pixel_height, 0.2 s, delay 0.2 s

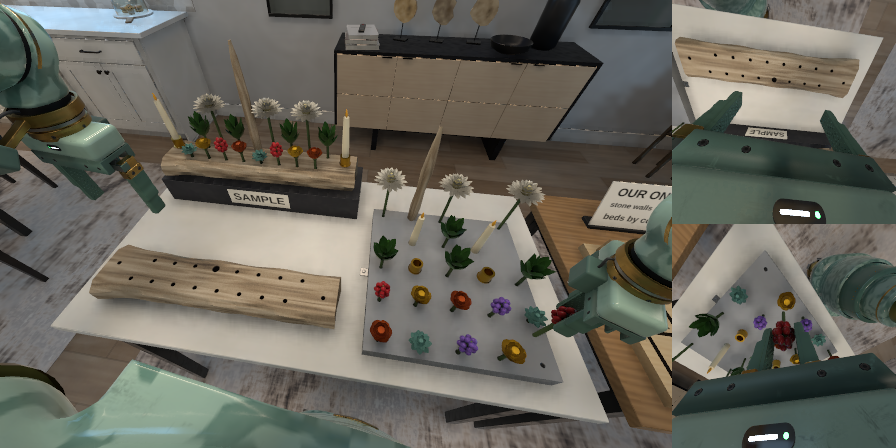R 345 387 143, 0 100 0, -57 0 -82, 28. L -340 289 300, 0 100 0, -97 0 25, 110. Base. Head 15 50. Camera 599, 0 76 64, 100 0 0

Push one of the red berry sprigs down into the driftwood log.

R566317212500500500496 L122197309500500500500 B494576547
